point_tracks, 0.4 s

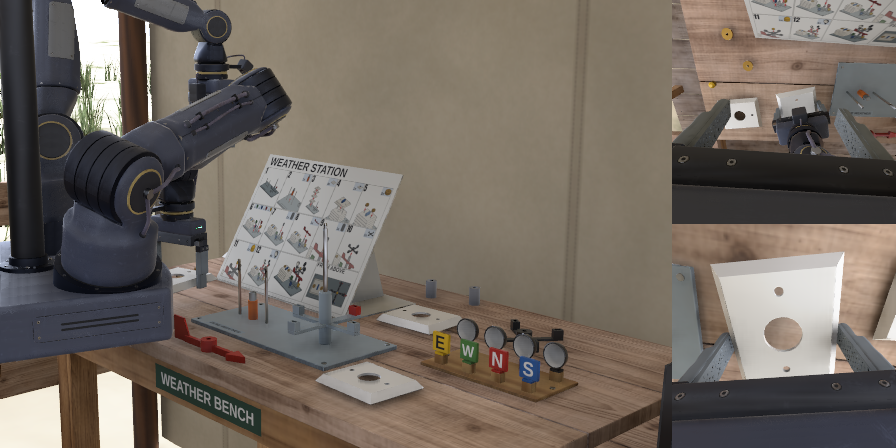R -309 105 1952, 0 98 19, -83 -11 55, 107. L -249 -172 2016, 0 98 19, 63 15 -76, 110. Base. Camera 533, 0 -98 -19
0: (176.2, 216.6, 1.929)
1: (202.3, 281.2, 1.918)
2: (154.4, 272.2, 1.987)
10: (210.9, 78.4, 1.993)
11: (229.9, 140.9, 1.966)
12: (195.3, 135.5, 2.065)
base: (0.000, 0.000, 0.000)

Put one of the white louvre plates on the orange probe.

0: (202.3, 180.9, 1.872)
1: (210.2, 249.4, 1.840)
2: (198.1, 237.3, 1.949)
10: (211.1, 78.5, 1.992)
11: (230.0, 141.0, 1.966)
12: (195.3, 135.5, 2.065)
